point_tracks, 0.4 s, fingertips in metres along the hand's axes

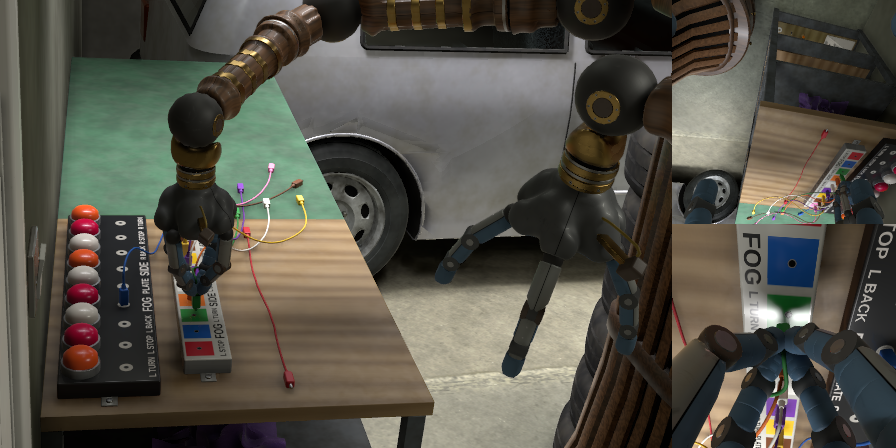R -226 93 1663, -6 88 48, -86 -29 42, 2, tips 0 -11 179, 11 1 181, 0 11 181, -11 0 181. L 231 95 1200, -18 80 58, -36 49 -79, 195, tips 0 110 179, 110 0 179, 0 -110 179, -110 0 179. Base. Camera 885, 10 -90 -42
0: (195.0, 215.3, 1.605)
1: (200.5, 283.0, 1.658)
2: (189.6, 278.7, 1.667)
3 thumb: (0.000, -0.011, 0.179)
4 index: (0.011, 0.001, 0.181)
5 middle: (0.000, 0.011, 0.181)
6 ring: (-0.011, 0.000, 0.181)
10: (565.4, 222.7, 1.131)
11: (512.8, 360.0, 1.114)
12: (551.3, 257.1, 1.285)
13 thumb: (0.000, 0.110, 0.179)
14 index: (0.110, 0.000, 0.179)
15 middle: (0.000, -0.110, 0.179)
16 ring: (-0.110, 0.000, 0.179)
base: (0.000, 0.000, 0.000)

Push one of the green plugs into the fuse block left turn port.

0: (197.9, 214.6, 1.609)
1: (199.7, 284.1, 1.655)
2: (189.7, 280.2, 1.663)
3 thumb: (0.000, -0.004, 0.175)
4 index: (-0.001, 0.000, 0.174)
5 middle: (0.000, -0.002, 0.174)
6 ring: (0.001, 0.000, 0.174)
10: (565.4, 222.8, 1.131)
11: (512.9, 360.1, 1.114)
12: (551.3, 257.4, 1.285)
